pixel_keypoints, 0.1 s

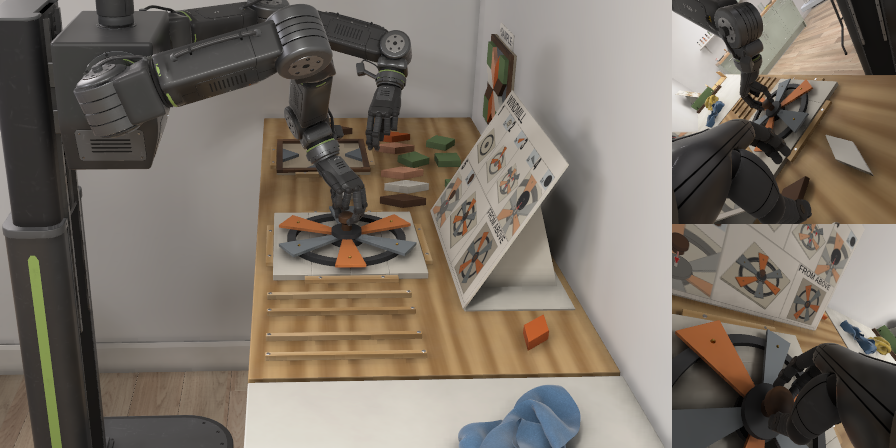R 22 -17 1813, -1 91 41, 73 29 -62, 22, tips 8 21 104, 20 56 105, 0 56 105, -9 36 47, -18 35 42. L 89 -178 2033, -1 92 39, 28 -37 89, 49, tips 13 -9 104, 20 -70 105, 6 -70 105, -9 -34 55, -18 -33 50. Base. Camera 787, 1 -91 -41

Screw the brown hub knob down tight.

R512398500501480501520491499t497499500i499501500m500502500r500500500l501499501 L542293500544367501536383499t500500500i500500500m500500500l500500500 B500500500
